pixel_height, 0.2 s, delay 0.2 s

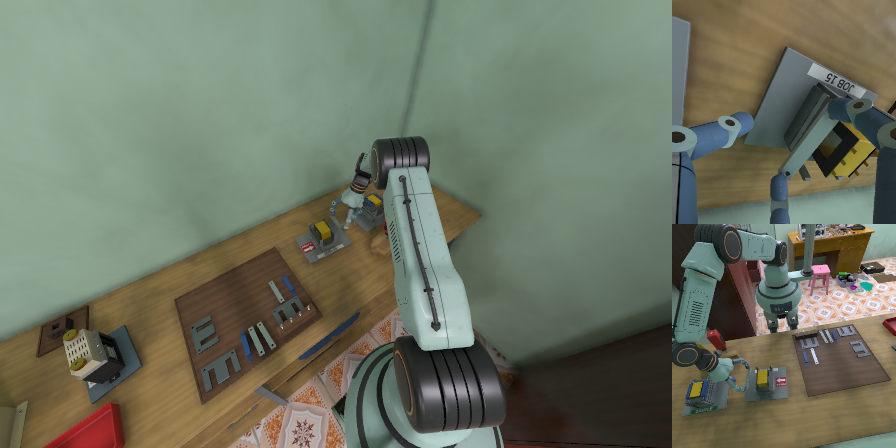R 32 678 651, -32 93 -17, -83 -37 -42, 81, tips 0 -39 145, 49 22 146, -49 22 147. Base. Camera 768, 0 73 68, 100 0 0

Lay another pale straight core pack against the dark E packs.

R341224063501500500485t500500500i484498499m516498499
